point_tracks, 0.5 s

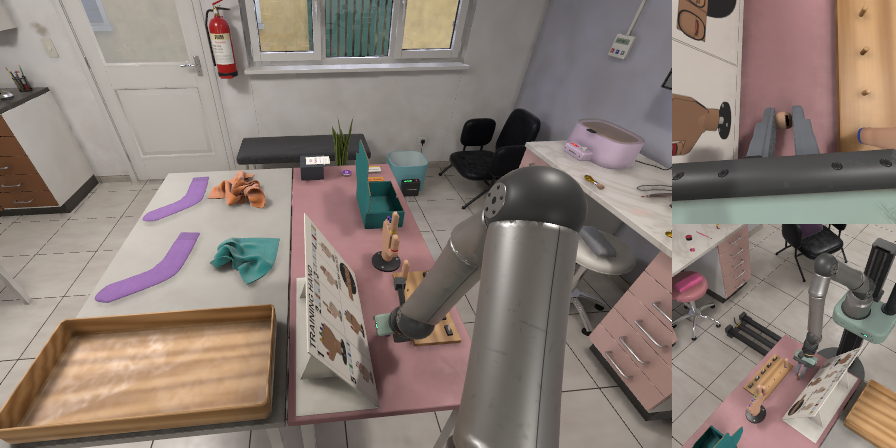R 142 269 866, -9 33 94, 98 -11 14, 16. Camera 794, 0 -79 -62
0: (400.4, 320.8, 0.754)
1: (381.2, 323.8, 0.864)
2: (394.1, 321.8, 0.869)

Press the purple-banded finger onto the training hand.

0: (399.1, 301.7, 0.753)
1: (383.1, 306.7, 0.864)
2: (390.2, 305.6, 0.867)
